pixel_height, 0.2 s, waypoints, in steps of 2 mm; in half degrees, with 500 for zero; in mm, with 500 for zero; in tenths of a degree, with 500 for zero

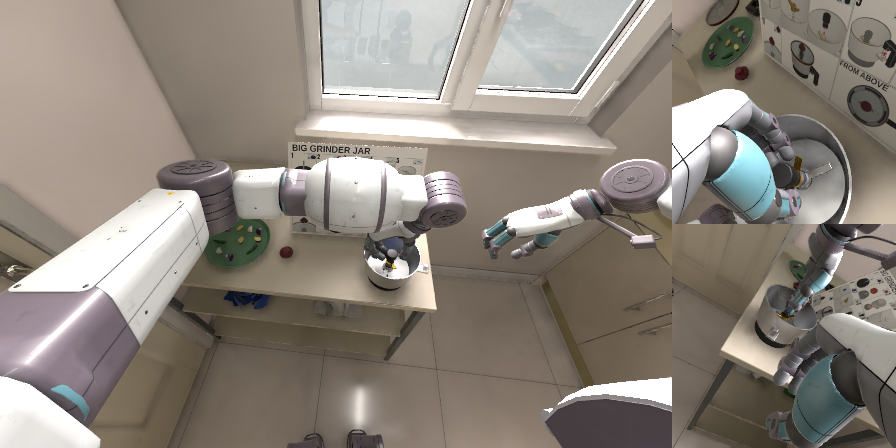R 429 536 345, 0 100 1, -98 0 20, 33, tips 22 31 153, 34 84 154, 9 85 154. L 156 590 373, 25 96 -9, 91 -27 -31, 35, tips 21 -30 153, 34 -86 154, 9 -86 154. Base. Camera 1522, 0 78 63, 100 0 0

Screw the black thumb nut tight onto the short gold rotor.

R505250493500500500501t500500500i500500500m500500500 L391252466500500500497t500497500i500503500m500504500 B500500500
